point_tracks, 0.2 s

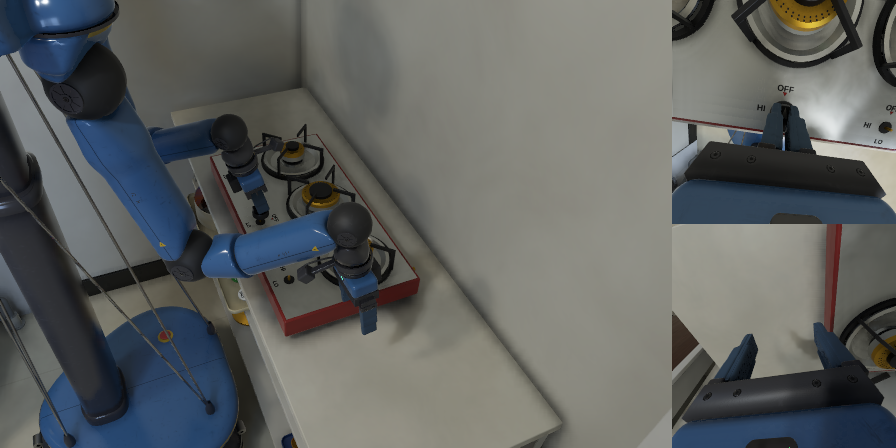R 43 166 1086, 9 74 67, -40 -59 70, 80. L -176 -45 1333, 20 64 74, 40 64 -66, 11. Base. Camera 1007, 4 -73 -68
0: (353.3, 266.4, 1.006)
1: (369.0, 328.0, 1.051)
2: (346.7, 291.9, 1.121)
10: (244.3, 167.4, 1.244)
11: (262.4, 207.9, 1.323)
12: (258.3, 200.0, 1.343)
base: (0.000, 0.000, 0.000)

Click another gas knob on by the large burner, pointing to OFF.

0: (353.1, 266.5, 1.005)
1: (369.0, 328.0, 1.051)
2: (346.7, 291.9, 1.121)
10: (244.7, 170.6, 1.251)
11: (261.9, 209.4, 1.333)
12: (259.2, 204.1, 1.346)
